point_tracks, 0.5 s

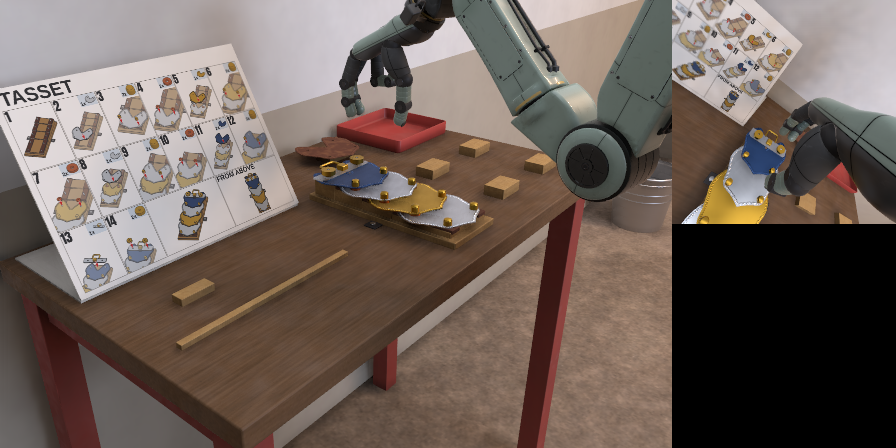R 68 -189 1092, 1 90 44, -76 -28 59, 73, tips 20 11 148, 31 103 150, 9 103 150, -13 48 80. Base. Camera 1277, -1 -90 -43
0: (377.9, 35.3, 1.040)
1: (399.0, 114.5, 1.065)
2: (354.6, 104.5, 1.120)
3: (0.020, 0.011, 0.148)
4: (0.031, 0.103, 0.150)
5: (0.009, 0.103, 0.150)
6: (-0.013, 0.048, 0.080)
base: (0.000, 0.000, 0.000)

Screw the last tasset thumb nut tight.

0: (378.3, 34.3, 1.040)
1: (402.6, 114.1, 1.061)
2: (352.7, 103.2, 1.123)
3: (0.020, 0.005, 0.148)
4: (0.031, 0.108, 0.150)
5: (0.009, 0.108, 0.150)
